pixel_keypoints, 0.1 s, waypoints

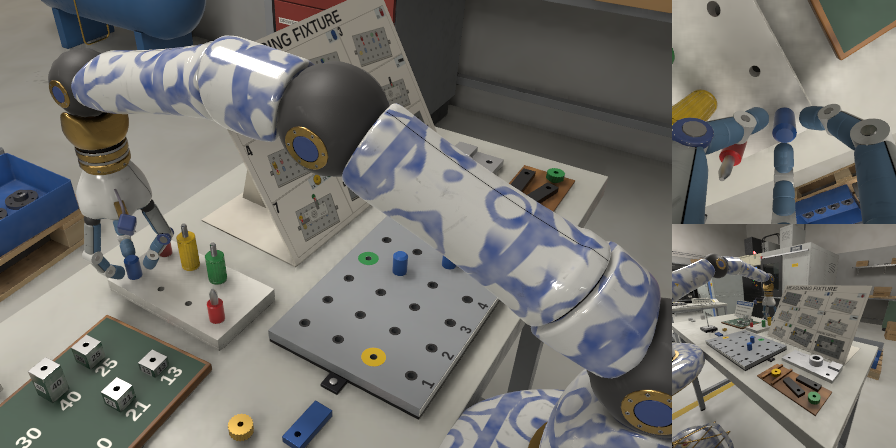R -273 47 854, 1 80 59, -100 -3 6, 30, tips 0 -23 146, 20 11 147, -20 11 146. Base. Camera 593, -1 -80 -60

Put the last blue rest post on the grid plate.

R276442502312554502280553502t500504500i496498500m504498500 B501501500
